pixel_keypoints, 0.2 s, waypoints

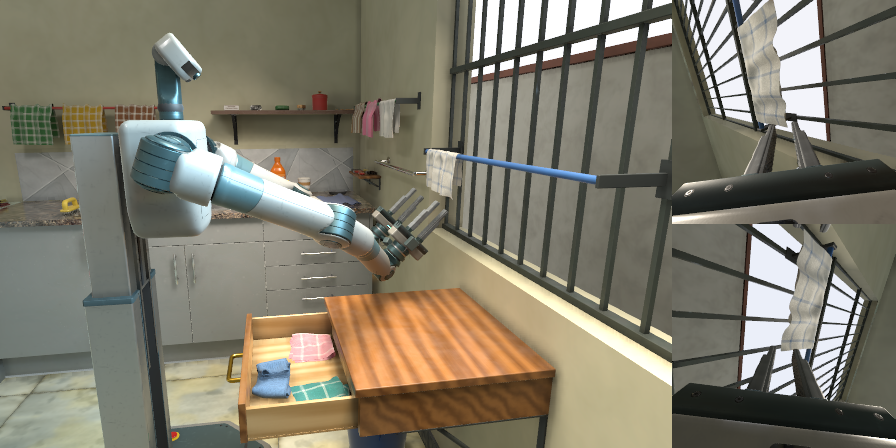R 326 -47 1355, 70 -72 -6, -70 -66 -27, 30. L 291 -104 1554, 69 -72 -5, 70 66 27, 29. Base. Camera 1372, -1 -97 -23

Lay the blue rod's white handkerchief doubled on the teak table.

R580509499612476499601460499 L560484499587455499579442499 B500500500
